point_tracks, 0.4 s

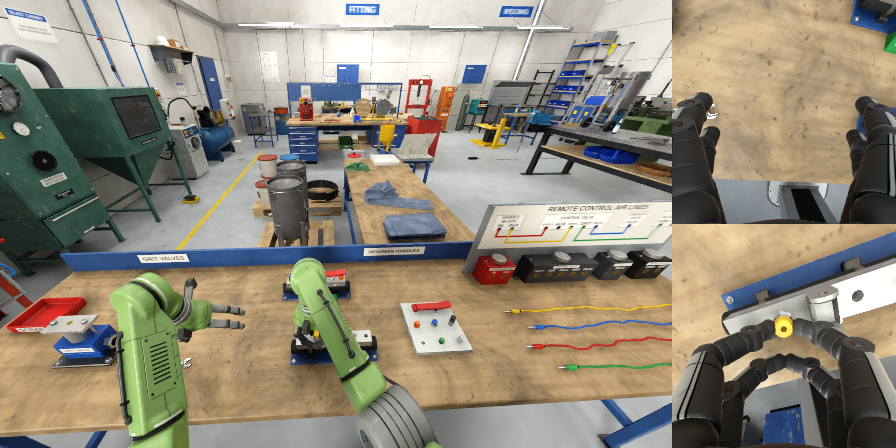R -62 334 655, 0 84 54, 97 13 -21, 12, tips 18 -14 146, 18 14 146, -18 6 142, -18 -5 142. L -339 282 625, 7 57 82, 98 -21 6, 126, tips 18 74 147, 18 -74 147, -18 -74 147, -18 74 147. Base. Camera 732, 0 -84 -54
0: (311.0, 311.7, 0.590)
1: (308.3, 336.5, 0.658)
2: (318.8, 339.1, 0.652)
3: (0.018, -0.014, 0.146)
4: (0.018, 0.014, 0.146)
5: (-0.018, 0.006, 0.142)
6: (-0.018, -0.005, 0.142)
10: (186.4, 314.3, 0.527)
11: (239.2, 318.3, 0.630)
12: (186.1, 330.9, 0.620)
13: (0.018, 0.074, 0.147)
14: (0.018, -0.074, 0.147)
15: (-0.018, -0.074, 0.147)
16: (-0.018, 0.074, 0.147)
base: (0.000, 0.000, 0.000)

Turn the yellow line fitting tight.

0: (307.1, 308.2, 0.599)
1: (308.8, 331.2, 0.672)
2: (310.9, 337.1, 0.656)
3: (0.018, 0.000, 0.139)
4: (0.018, -0.008, 0.135)
5: (-0.018, -0.006, 0.136)
6: (-0.018, 0.007, 0.136)
10: (186.4, 314.4, 0.527)
11: (239.2, 318.3, 0.629)
12: (186.0, 330.9, 0.620)
